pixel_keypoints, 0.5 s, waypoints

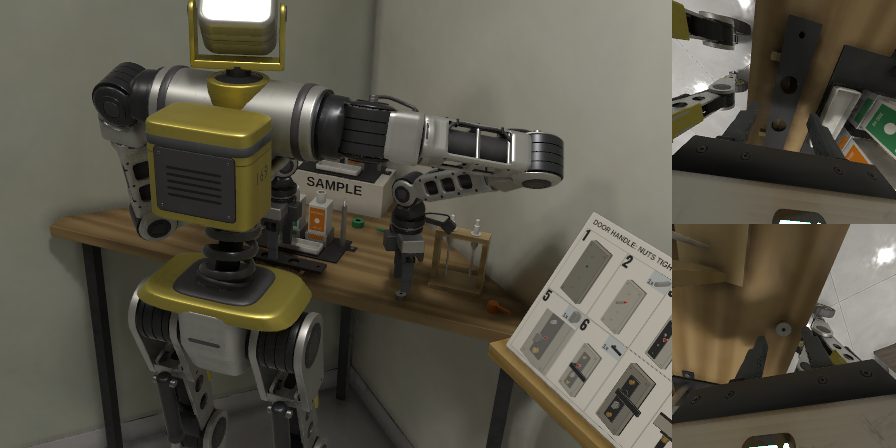R 140 116 1550, -5 89 46, 17 46 -87, 48. L -126 50 1654, -5 89 46, 34 -41 84, 68. Base. Camera 848, 5 -89 -45

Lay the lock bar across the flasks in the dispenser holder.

R570506500 L443475507450532507436558507 B500500500
